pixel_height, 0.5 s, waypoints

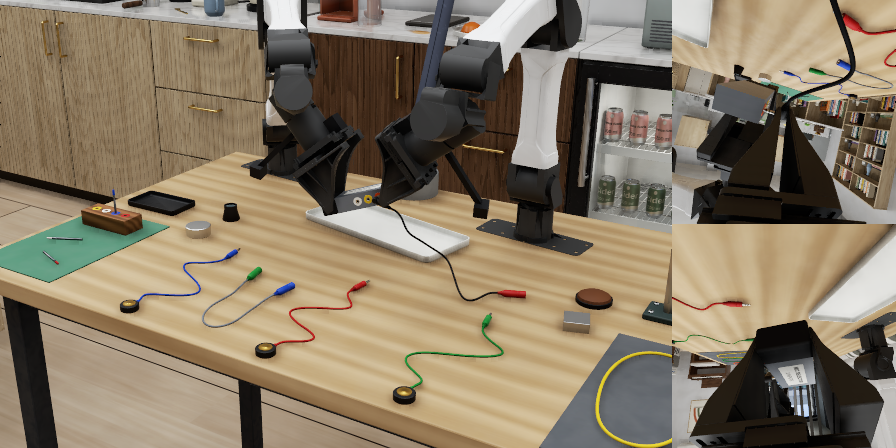R -12 495 1356, 57 78 -26, 33 7 94, 48. L 74 464 1281, -73 58 35, -38 8 -92, 8. Camera 597, 0 37 93, 100 1 0

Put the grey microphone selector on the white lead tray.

R331201102500500500490 L387198132501502500492
